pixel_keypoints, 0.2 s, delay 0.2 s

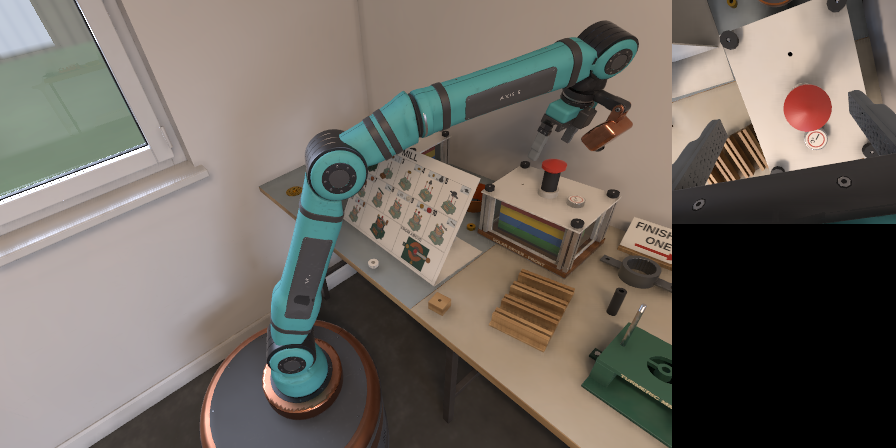R 507 -185 867, 1 64 77, 85 -42 33, 110. Base. Camera 754, -15 -78 -60

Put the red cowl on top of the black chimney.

R700307466659392469697363470 B500500500
